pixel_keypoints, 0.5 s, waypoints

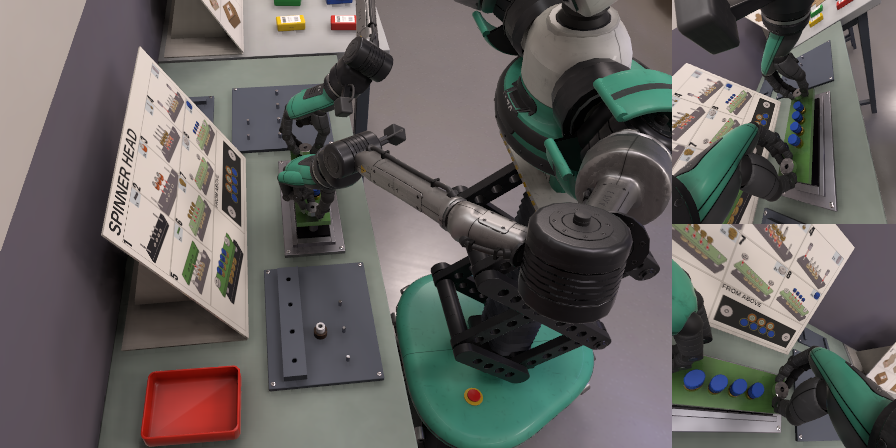R -56 -144 1119, -2 67 74, -97 -18 14, 17, tips 15 31 124, 24 63 125, 6 63 125, -10 43 56, -22 42 51. L -39 -30 1012, -4 68 74, 63 59 -51, 18, tips 16 -30 125, 23 -63 126, 6 -64 126, -10 -43 56, -22 -42 51. Base. Camera 808, 2 -67 -74

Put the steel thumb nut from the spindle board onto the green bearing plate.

R468305500483388499456381501t500478501i496527502m499480471r500499503l500500501 L476391500479478504471467496t501489497i499508498m500505498r500500500l501501501 B500500500
